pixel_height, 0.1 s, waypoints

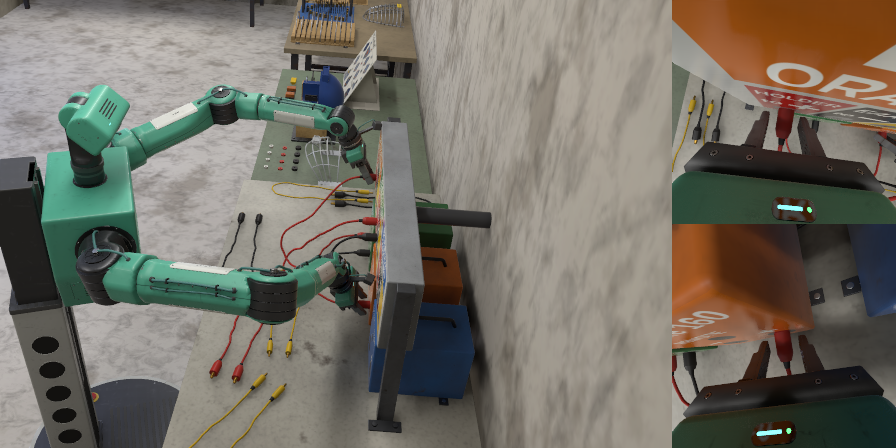R 157 1238 1371, 51 82 27, -4 34 -94, 43. L 172 1033 1733, 49 87 -1, -3 0 -100, 42. Base. Camera 1287, 4 58 82, 100 -7 0

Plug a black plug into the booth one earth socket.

R360302053499500499500 L367173259499501500500 B500500500
